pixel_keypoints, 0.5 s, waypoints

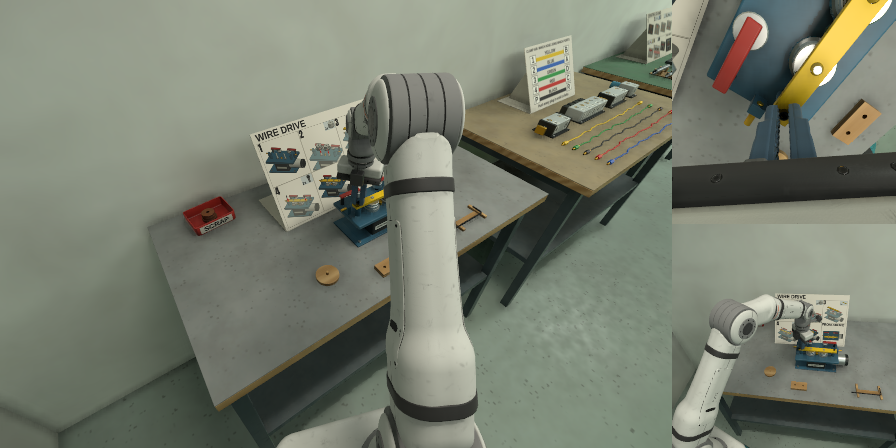R 62 -67 882, 0 73 69, 96 19 -21, 8. Base. Camera 696, 0 -73 -69

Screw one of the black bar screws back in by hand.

R524407499520459505522466495
